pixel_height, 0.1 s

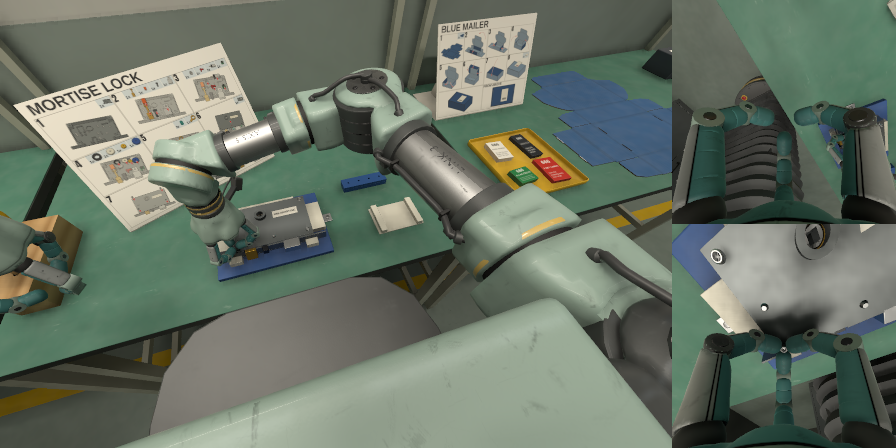R -221 501 281, 0 100 0, 73 1 -68, 7, tips 0 -12 132, 10 6 132, -10 5 132. L -405 367 141, 0 100 0, -33 0 94, 25, tips 0 21 132, 18 -10 133, -18 -10 133. Base. Camera 537, 0 82 57, 100 0 0

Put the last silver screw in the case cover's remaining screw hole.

R235248035500500500506t500497500i502502500m498502500 L059286170500500500501t500500500i501501500m500501500 B500500500
